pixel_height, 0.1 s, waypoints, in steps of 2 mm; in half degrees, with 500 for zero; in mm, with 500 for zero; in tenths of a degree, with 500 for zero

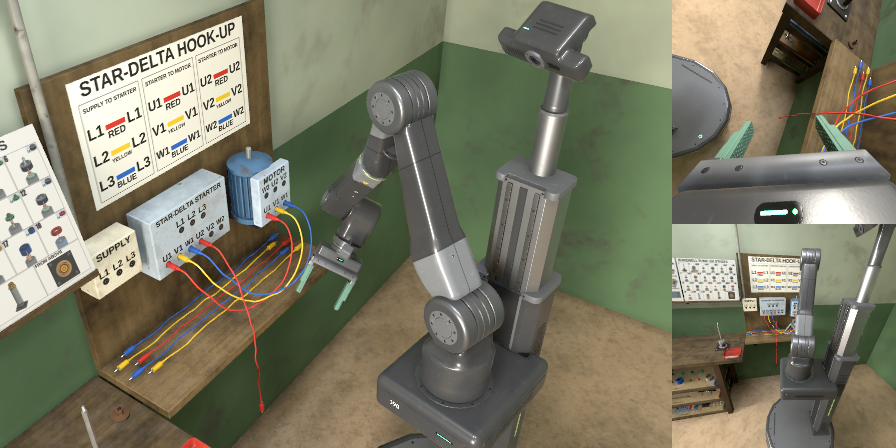R -37 1032 1186, -45 82 -36, -89 -44 13, 90. Base. Camera 1903, 0 57 82, 100 0 0

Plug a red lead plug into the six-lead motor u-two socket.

R315336364454541503500 B500500500
